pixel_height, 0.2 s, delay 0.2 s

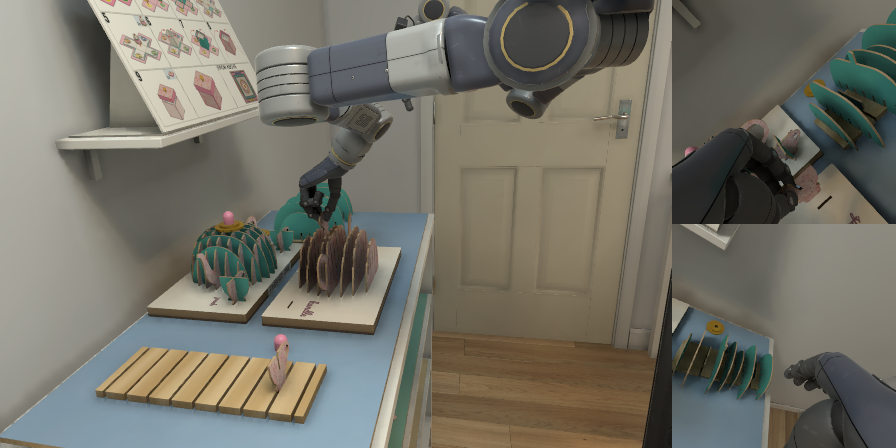R 113 121 1210, 0 100 0, -82 0 57, 96, tips 15 -12 123, 21 106 124, 4 106 125, -13 107 122, -28 104 102. L -44 319 1010, -1 100 4, 91 3 -42, 0, tips 15 -42 124, 21 -56 124, 3 -53 122, -10 -40 66, -21 -39 60. Base. Camera 436, -2 32 95, 100 6 0

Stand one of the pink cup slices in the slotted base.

R386105315 L324229084501499501501t501487495i500506498m501505497r500500500l500500500 B500500500
